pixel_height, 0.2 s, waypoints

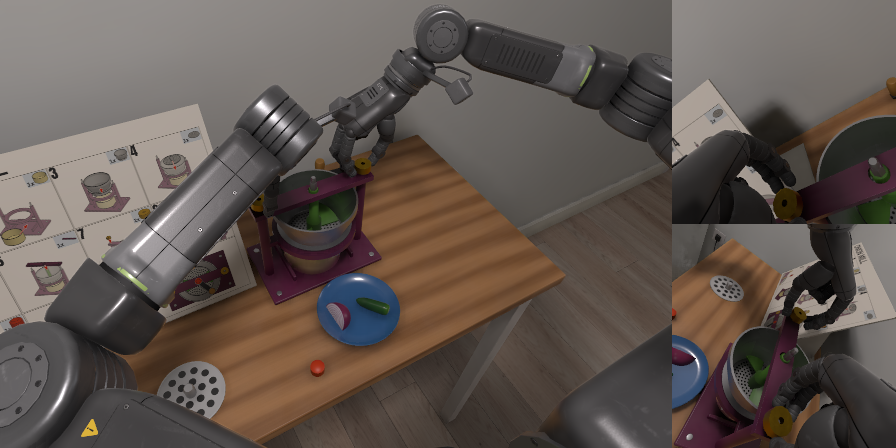R 56 479 559, 0 100 1, -94 0 -33, 20, tips 10 31 123, 24 69 125, 5 63 124, -10 41 58, -22 41 53. L -103 479 473, 1 100 0, 61 0 -79, 29, tips 16 -24 124, 23 -68 125, 7 -68 125, -10 -40 63, -22 -40 55. Base. Camera 666, 2 75 67, 100 -2 0

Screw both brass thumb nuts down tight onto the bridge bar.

R362164186499470500487t505507499i500496500m501499500r500500505l501498505 L258199188499470500491t499494500i500504501m500504501r500500504l500501504 B500500500
